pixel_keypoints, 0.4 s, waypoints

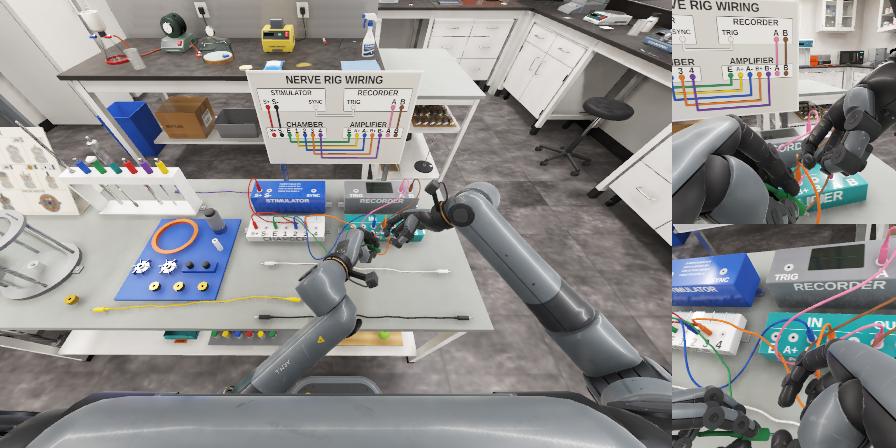R 137 44 609, -68 69 22, -2 -33 94, 9, tips 18 28 108, 26 64 109, 6 43 75, -13 40 67. L 97 64 599, 62 25 74, 7 93 -37, 0, tips 15 -39 122, 24 -57 125, 6 -55 123, -13 -42 57. Base. Head 0 52. Camera 663, 0 -62 -79

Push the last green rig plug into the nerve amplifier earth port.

R602469450573527518573514522t500500500i500500500m500500500r500500500 L514479553530511563530505558t504477490i499515494m500511494r500501501 B500500500
